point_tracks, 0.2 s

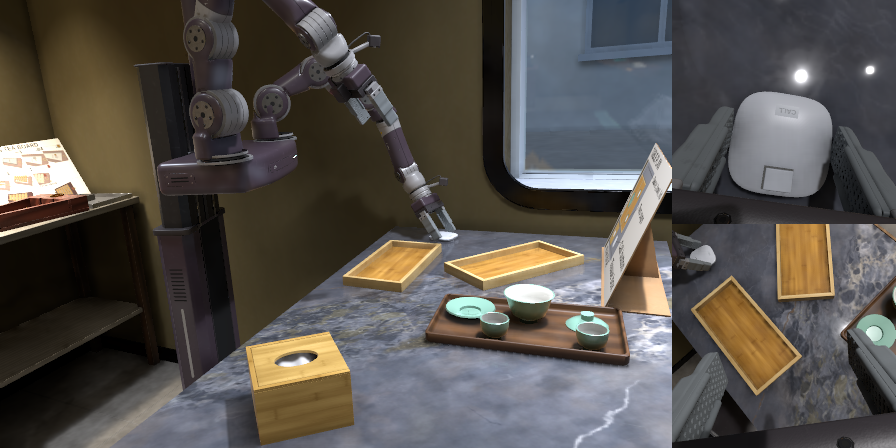R 87 -231 1164, 56 67 49, 51 19 -84, 94. L 333 25 1664, 49 86 -16, -65 24 -72, 76. Base. Camera 503, -8 -96 -26
0: (344.7, 71.6, 1.105)
1: (360.7, 115.7, 1.212)
2: (390.8, 117.0, 1.116)
10: (422.5, 198.0, 1.682)
11: (434.5, 235.0, 1.629)
12: (450.2, 227.1, 1.698)
base: (0.000, 0.000, 0.000)

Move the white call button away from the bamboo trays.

0: (344.8, 71.6, 1.105)
1: (360.8, 115.7, 1.212)
2: (390.9, 117.0, 1.116)
10: (422.2, 194.7, 1.679)
11: (435.1, 231.2, 1.630)
12: (449.1, 224.3, 1.692)
